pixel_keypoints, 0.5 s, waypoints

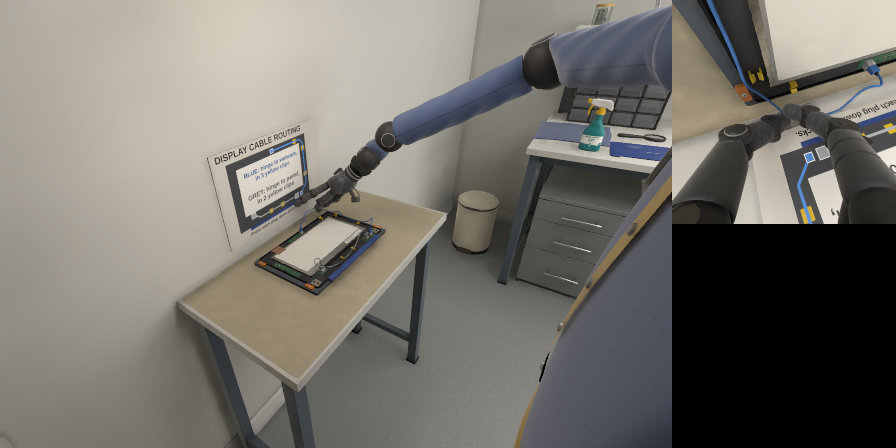R -55 -68 1249, -60 52 61, -67 10 -74, 32, tips 0 -2 177, 15 8 176, -15 97 175. Base. Camera 1468, -5 -85 -52

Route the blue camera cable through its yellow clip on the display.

R503444504487473498480474506t500503499i500499500 B500500500
